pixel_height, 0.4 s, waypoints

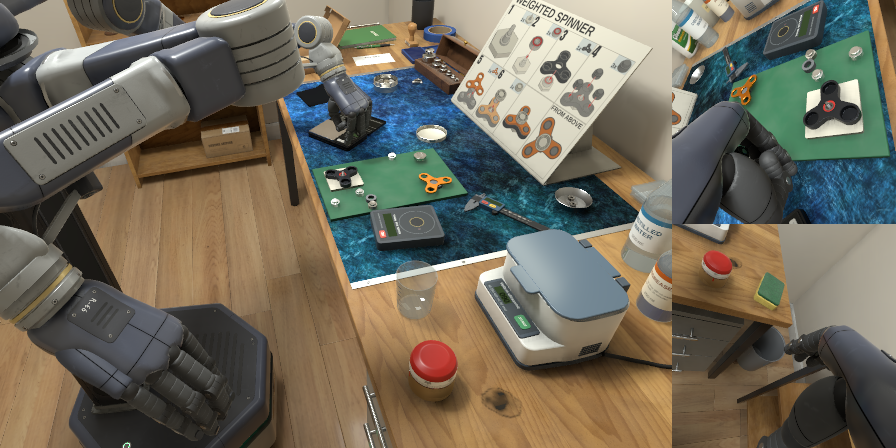R -184 407 247, 0 100 0, 97 0 -26, 96, tips 15 -12 123, 21 106 124, 4 106 125, -13 107 122, -28 104 102. L 0 540 926, 0 100 0, -66 0 75, 0, tips 21 -44 80, 17 -48 124, 6 -43 75, -10 -40 66, -22 -39 60. Base. Camera 594, -3 65 76, 100 5 0

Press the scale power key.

R167384187500499500500 L345128054500499500500t501500500i500501500m500500500r500500501l500500500 B500500500
